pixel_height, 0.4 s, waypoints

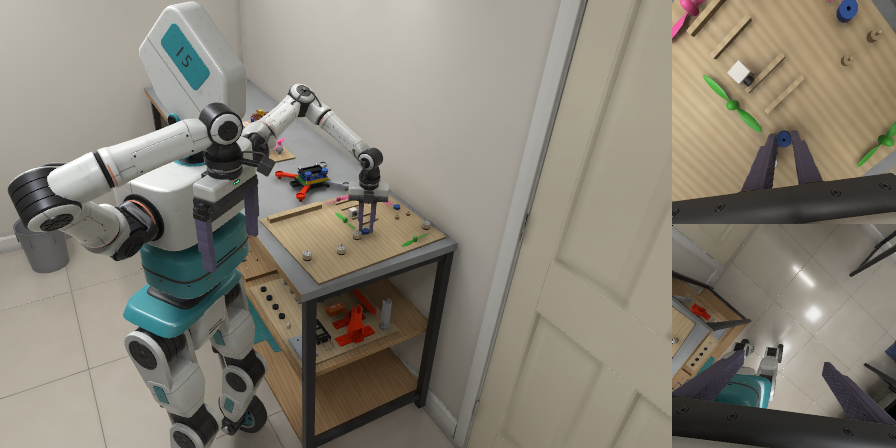R -187 617 864, 0 100 0, -46 0 -89, 128. L 134 989 1512, 0 100 0, 100 0 -5, 24. Base. Camera 1020, 2 54 84, 100 -3 0

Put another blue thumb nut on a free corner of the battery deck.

L364215074500497500476 B500500500
